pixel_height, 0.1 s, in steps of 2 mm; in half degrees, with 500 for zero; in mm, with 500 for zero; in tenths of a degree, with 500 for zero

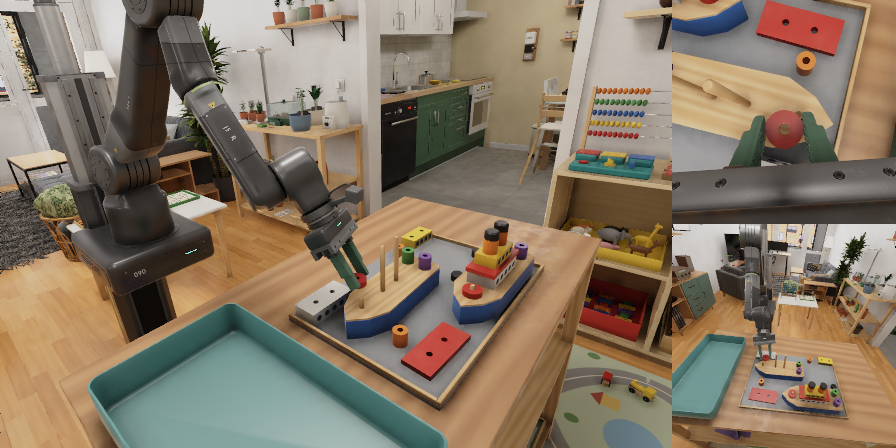R 18 381 608, 45 87 -19, -40 0 -92, 36. Base. Camera 1271, -2 41 91, 100 6 0

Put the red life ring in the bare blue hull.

R360284442500498500464 B500500500
